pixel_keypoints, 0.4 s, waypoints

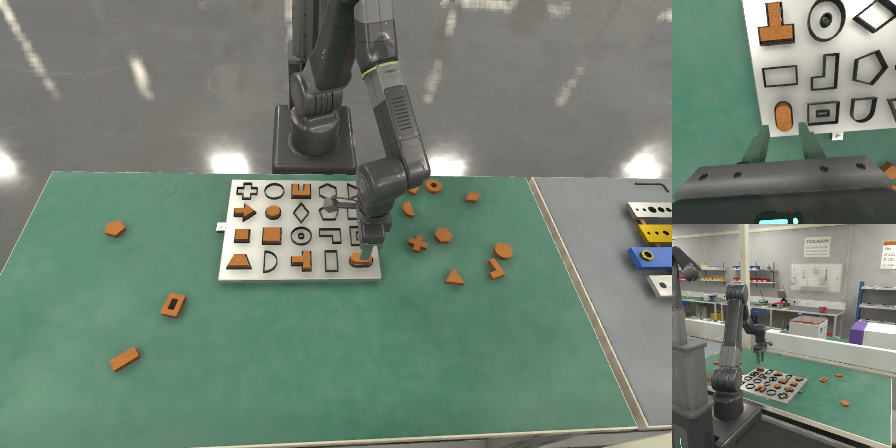R 65 51 918, -7 59 81, -6 -81 58, 41. Base. Camera 853, 7 -59 -80

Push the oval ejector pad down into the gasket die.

R532499532526551538525534519 B500500500
